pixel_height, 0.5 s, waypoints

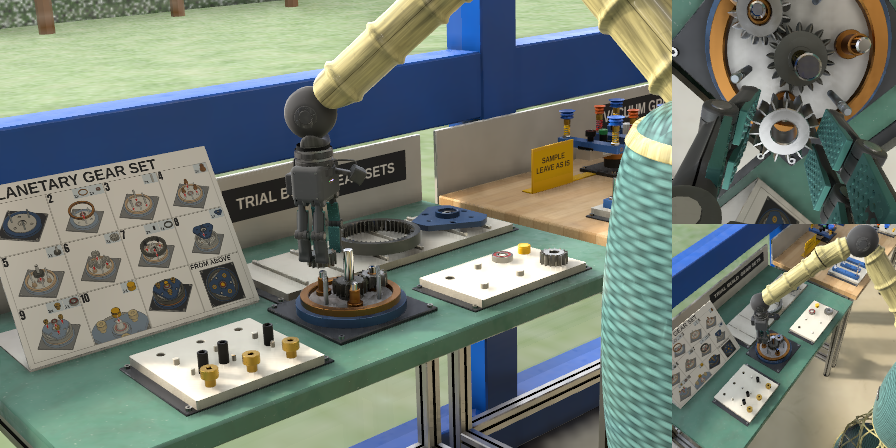R -55 502 1582, 1 100 0, -38 0 -92, 48. Camera 615, -2 28 96, 100 6 0

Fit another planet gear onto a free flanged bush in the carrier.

R320249108500500500490
